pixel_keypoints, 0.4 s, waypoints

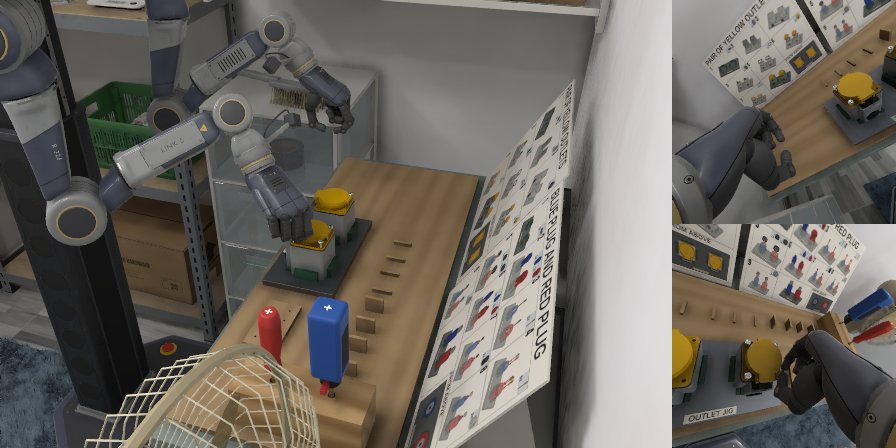R -75 25 1116, 5 80 60, 66 42 -62, 0, tips 18 35 107, 19 54 108, 7 43 70, -10 41 63, -21 39 57. L -12 -192 1338, 1 83 55, -95 -17 27, 6, tips 18 -32 107, 18 -62 108, 6 -44 74, -10 -40 66, -22 -39 59. Base. Camera 743, -1 -83 -55

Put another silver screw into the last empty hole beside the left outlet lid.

R450440503453519504461529501t499503499i500498499m500500500r500500500l501500500 L492283500488362499498365501t500500500i500500500m500500500r500500500l500500500 B500500500
